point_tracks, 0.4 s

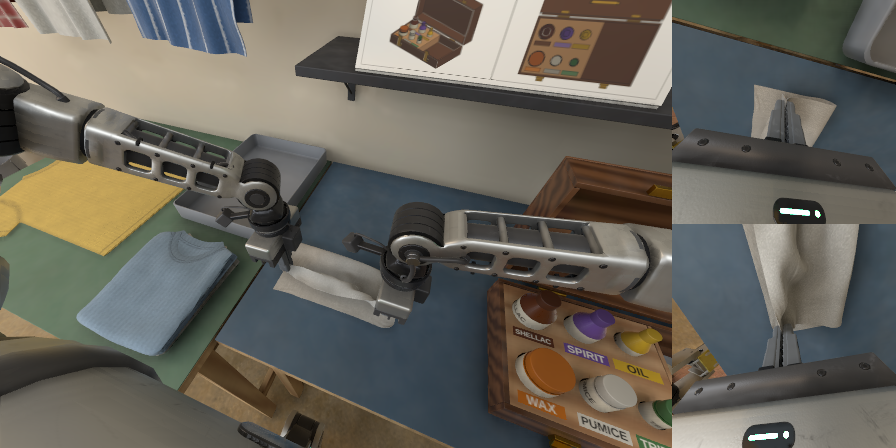R 94 151 470, -2 67 74, 34 -70 63, 2. L -104 83 543, 5 68 73, 34 -70 63, 2. Base. Head 20 48. Camera 494, 0 -67 -74
0: (400.7, 271.4, 0.381)
1: (385.6, 312.0, 0.463)
2: (388.2, 301.2, 0.477)
10: (271.8, 223.6, 0.455)
11: (287.4, 258.4, 0.550)
12: (282.5, 266.8, 0.536)
base: (0.000, 0.000, 0.000)
head: (0.349, 0.836)

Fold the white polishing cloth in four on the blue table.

0: (400.7, 272.1, 0.383)
1: (385.9, 311.9, 0.466)
2: (388.3, 302.0, 0.479)
10: (272.6, 224.4, 0.457)
11: (287.3, 259.4, 0.551)
12: (282.9, 267.0, 0.538)
